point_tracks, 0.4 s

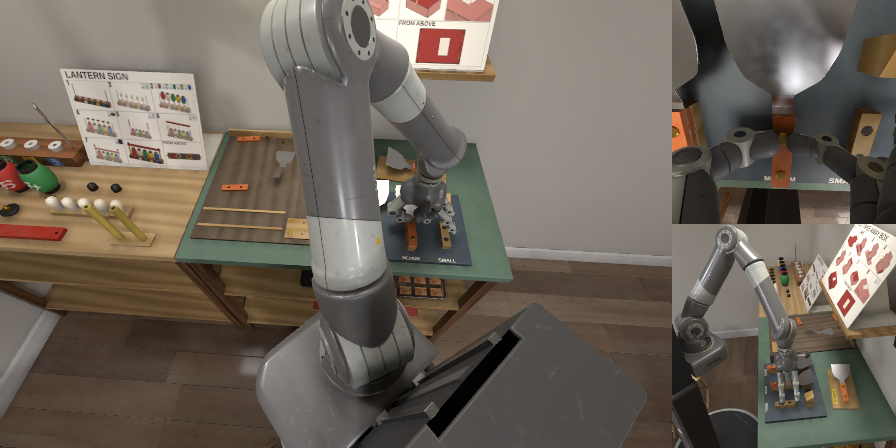R 219 -10 872, 0 56 83, 100 6 -4, 5, tips 0 -16 157, 30 115 165, 0 12 159, -30 111 167. Base. Head -40 56. Camera 771, 0 -56 -83
0: (421.2, 192.6, 0.773)
1: (407.0, 219.1, 0.873)
2: (415.7, 219.7, 0.872)
3: (0.000, -0.016, 0.157)
4: (0.030, 0.115, 0.165)
5: (0.000, 0.012, 0.159)
6: (-0.030, 0.111, 0.167)
base: (0.000, 0.000, 0.000)
head: (-0.690, 0.974)

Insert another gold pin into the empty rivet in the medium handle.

0: (420.2, 190.7, 0.766)
1: (406.1, 217.7, 0.866)
2: (417.6, 218.1, 0.864)
3: (0.000, -0.020, 0.157)
4: (0.030, 0.118, 0.163)
5: (0.000, 0.016, 0.160)
6: (-0.030, 0.116, 0.164)
